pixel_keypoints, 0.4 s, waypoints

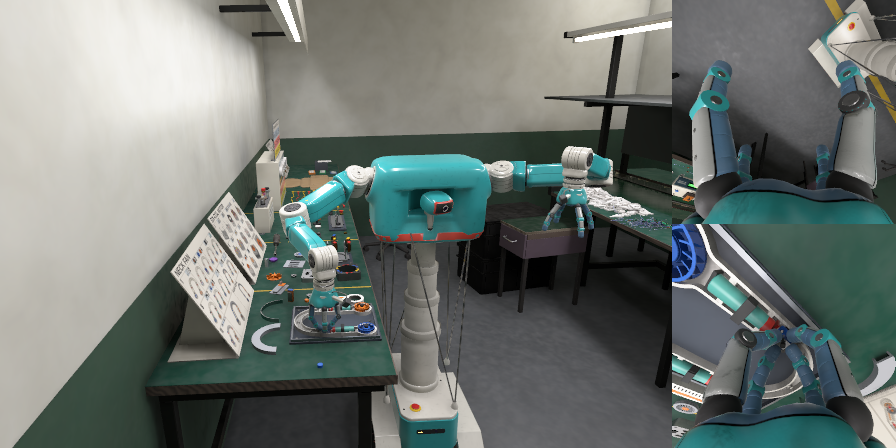R -33 301 1338, 1 96 29, -100 3 -4, 11, tips 0 -12 123, 13 0 123, 0 12 122, -15 0 124. L 725 8 1422, 2 95 30, -100 3 -3, 126, tips 0 73 123, 73 0 123, 0 -73 123, -73 0 123. Base. Camera 1516, -2 -96 -30

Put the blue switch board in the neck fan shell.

R487595499495650499481651499t500495501i502500500m500505501r499500499 L734447500t500500500 B500500500
